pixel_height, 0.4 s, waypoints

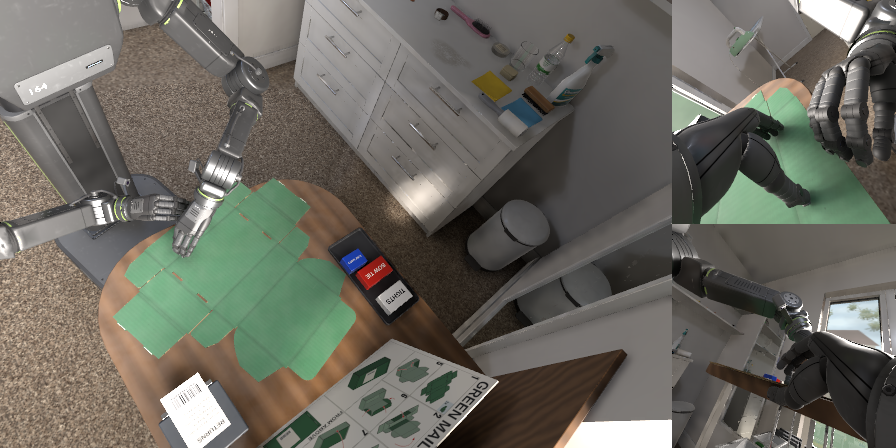R -200 879 500, 92 36 17, 39 -88 -26, 26, tips 13 20 104, 18 58 105, 3 59 105, -10 59 102, -23 61 92. L -164 875 420, 0 100 -3, 56 3 83, 81, tips 10 8 103, 18 -89 104, 3 -89 105, -11 -90 102, -24 -88 86. Base. Camera 888, 19 86 48, 98 -22 0

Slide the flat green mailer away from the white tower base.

R182205008500501500501t500500500i500500500m500500500l500500500 L176221009500499501499t508498501m501501500 B500500500
